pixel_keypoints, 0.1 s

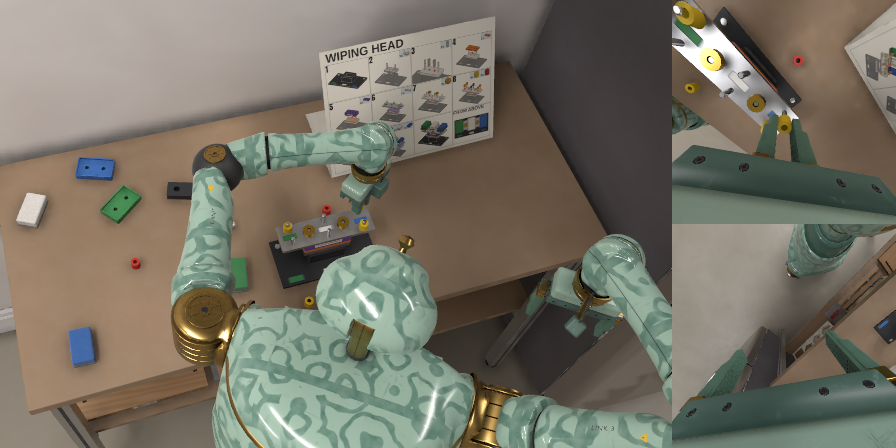R 395 162 1338, -9 50 86, -95 -30 7, 110. L 51 -43 1623, -8 50 86, 58 -68 45, 18. Base. Camera 1506, 9 -50 -86

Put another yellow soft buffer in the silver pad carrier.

R753594500 L530421501528462499518475502 B500500500
